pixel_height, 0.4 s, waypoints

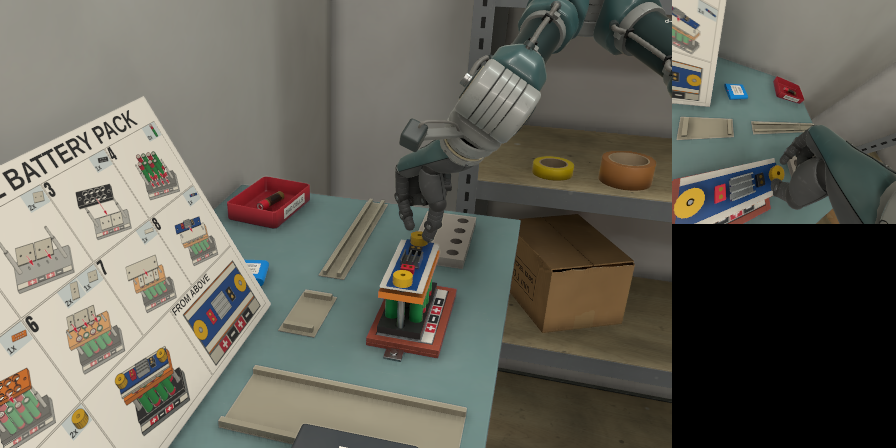R 112 405 823, 0 100 1, -53 0 85, 13, tips 14 28 124, 15 67 125, 6 45 63, -11 42 56, -22 42 51. Base. Camera 517, 0 44 90, 100 0 0

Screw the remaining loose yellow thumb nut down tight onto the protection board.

R419225113500401499508t501494500i500504500m500499509r500498508l501498507 B500500500
